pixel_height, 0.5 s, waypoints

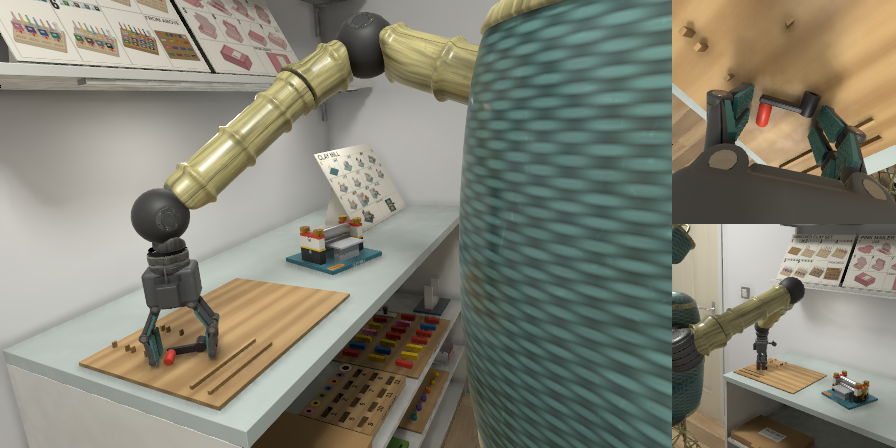R -285 369 690, 0 100 0, 99 0 16, 81. Base. Camera 395, -2 24 97, 100 7 0

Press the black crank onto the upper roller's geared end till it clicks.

R184348024499500500460 B500500500
